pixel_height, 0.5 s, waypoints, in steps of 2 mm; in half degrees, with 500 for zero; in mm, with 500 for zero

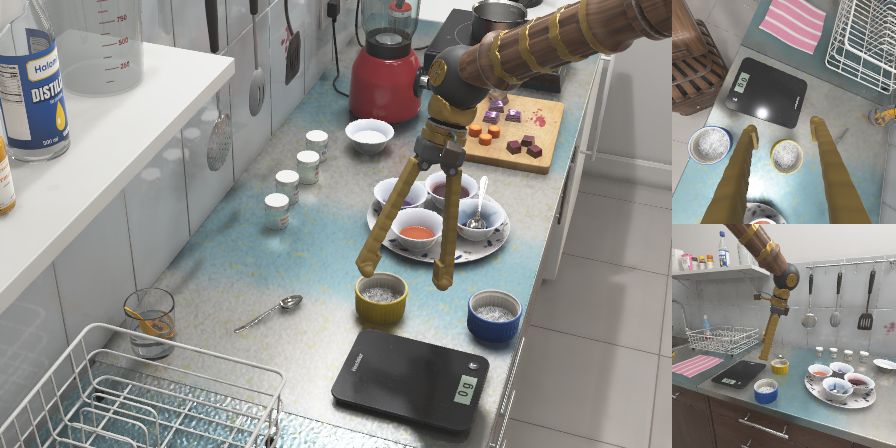R 129 956 1224, -23 92 -31, -96 -27 -10, 106. Camera 1951, 1 58 82, 100 -2 0

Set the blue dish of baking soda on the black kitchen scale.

R499286482566473489506
